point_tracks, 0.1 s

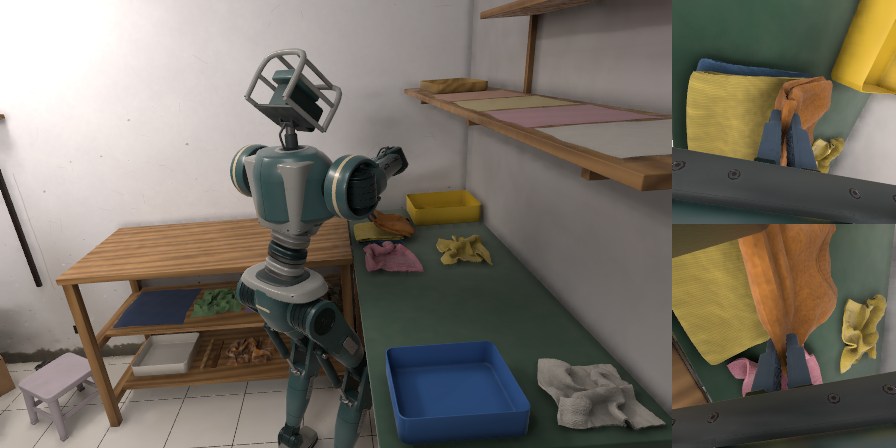R 148 -26 1718, 63 71 31, 77 -61 -18, 8. L 142 -71 1835, 64 70 31, 77 -62 -18, 8. Base. Camera 723, -7 -93 -36
0: (353.2, 195.1, 1.681)
1: (368.7, 218.8, 1.721)
2: (374.1, 214.7, 1.716)
10: (350.3, 186.5, 1.798)
11: (370.1, 204.7, 1.833)
12: (365.1, 208.6, 1.838)
base: (0.000, 0.000, 0.000)

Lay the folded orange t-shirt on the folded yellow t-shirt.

0: (349.7, 199.1, 1.685)
1: (366.1, 222.0, 1.725)
2: (371.0, 217.9, 1.720)
10: (346.9, 190.5, 1.803)
11: (367.3, 207.9, 1.837)
12: (362.7, 211.8, 1.842)
